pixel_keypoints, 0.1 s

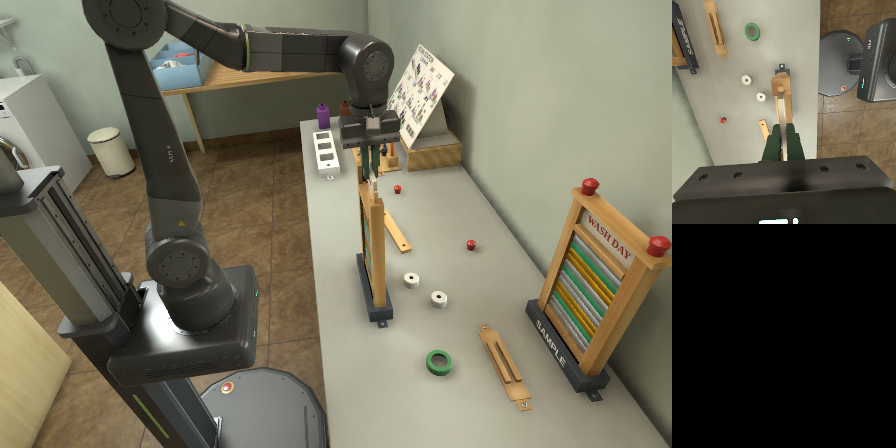R 72 -109 813, 9 76 64, -99 14 -4, 7. Base. Camera 814, -9 -78 -62

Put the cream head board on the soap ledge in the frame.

R532344501539423501529425501 B500500500
